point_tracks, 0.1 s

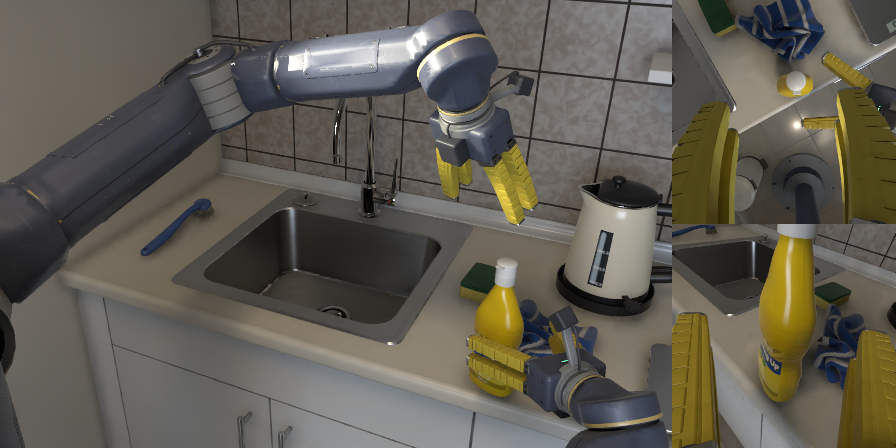R 263 171 1008, -31 -27 91, 95 -15 28, 110. L 211 -34 929, 33 66 67, 66 35 -67, 85. Camera 1642, 0 -89 -46
0: (560.6, 375.7, 0.899)
1: (472.2, 346.2, 0.990)
2: (548.5, 329.2, 1.026)
10: (471.3, 132.8, 0.849)
11: (520.7, 211.2, 0.894)
12: (458.9, 186.6, 0.965)

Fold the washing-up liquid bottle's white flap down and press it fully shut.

0: (580.6, 387.1, 0.860)
1: (486.4, 355.2, 0.951)
2: (565.0, 337.0, 0.988)
10: (457.4, 123.0, 0.833)
11: (516.1, 206.9, 0.870)
12: (439.3, 176.3, 0.957)
